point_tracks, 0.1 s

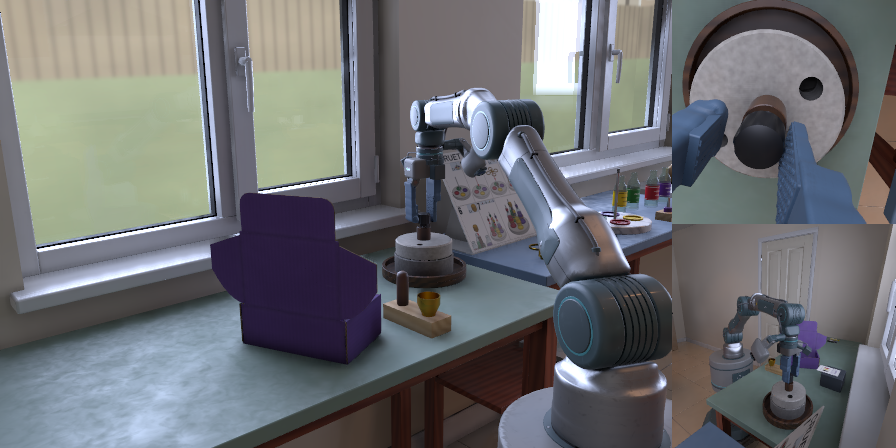R 232 -18 1564, 4 97 24, 90 -14 41, 39. Base. Camera 516, -3 -97 -24
0: (428.6, 167.6, 1.535)
1: (418.4, 217.2, 1.552)
2: (438.5, 214.1, 1.576)
base: (0.000, 0.000, 0.000)

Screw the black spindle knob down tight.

0: (427.2, 166.9, 1.542)
1: (419.9, 217.0, 1.550)
2: (434.1, 212.5, 1.591)
